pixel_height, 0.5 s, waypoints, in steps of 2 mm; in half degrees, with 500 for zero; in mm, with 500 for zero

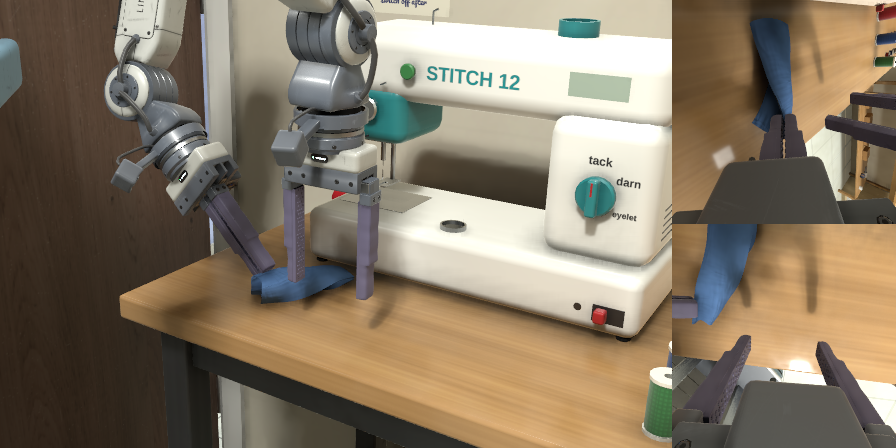R -3 329 776, 0 100 1, 86 1 -52, 69. L -80 348 857, 58 69 -43, 53 -73 -43, 2. Camera 1148, 0 33 94, 100 -1 0

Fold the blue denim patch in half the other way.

R327275410499506500500 L259263400496493500498
